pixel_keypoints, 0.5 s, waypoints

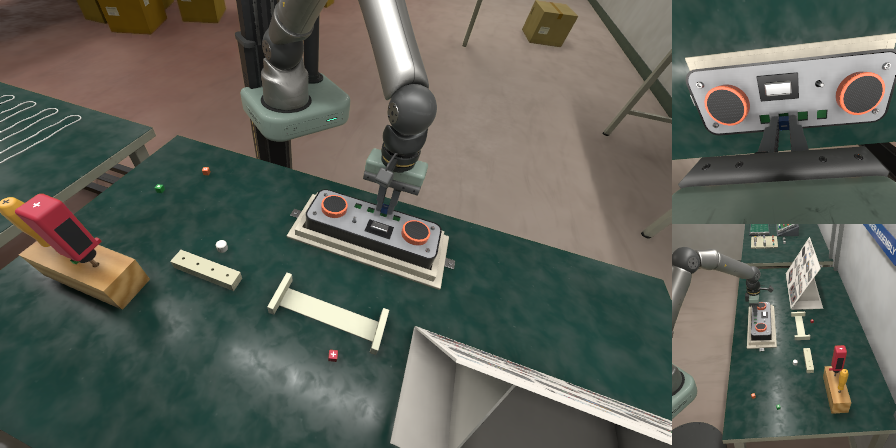R 108 -39 667, -7 65 76, -93 -32 19, 14. Base. Camera 550, 6 -65 -76

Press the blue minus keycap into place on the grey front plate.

R559410509552477509543473506 B500500500
